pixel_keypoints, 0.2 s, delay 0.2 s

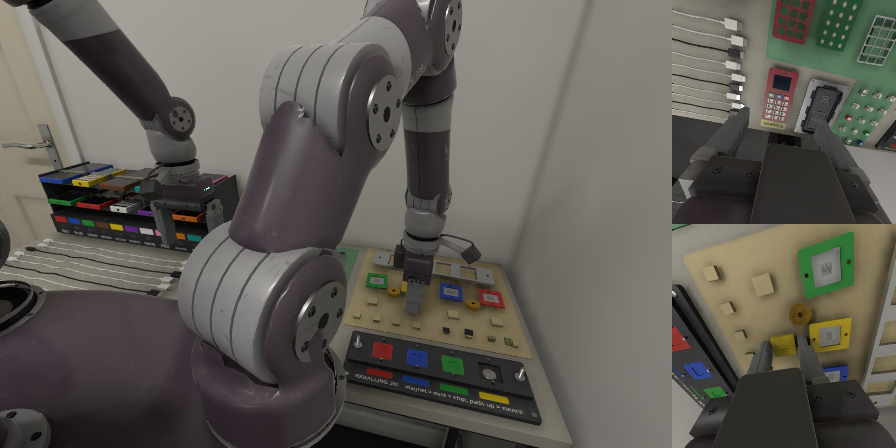R 156 153 643, -1 90 43, 28 -41 87, 38. L -271 31 605, -1 90 43, 98 10 -19, 94. Base. Camera 438, 1 -90 -44

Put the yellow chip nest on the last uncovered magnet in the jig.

R583535500575623507577601493 L345432500385528500332517500 B500500500
